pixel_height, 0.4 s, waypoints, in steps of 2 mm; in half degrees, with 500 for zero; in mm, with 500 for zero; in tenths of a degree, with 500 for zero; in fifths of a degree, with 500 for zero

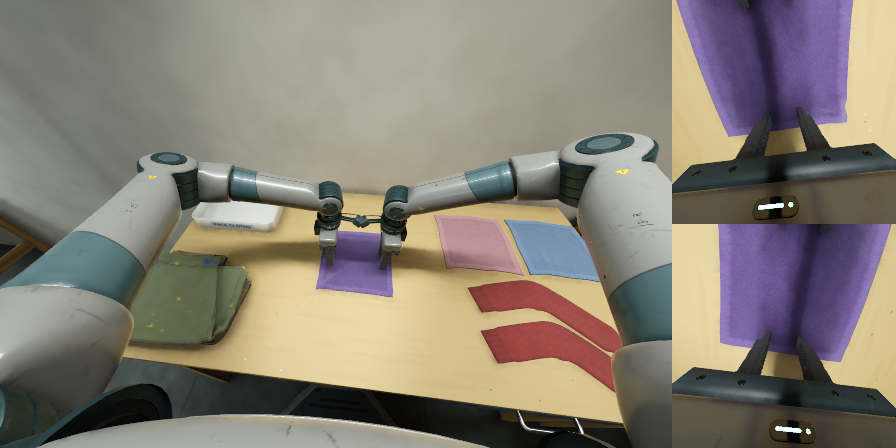R 157 645 416, 0 100 0, 9 0 100, 49. L -18 645 433, 0 100 0, -9 0 -100, 48. Base. Head 5 48. Camera 1470, 0 75 67, 100 0 0

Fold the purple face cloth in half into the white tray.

R381259408 L330255409 B500500500
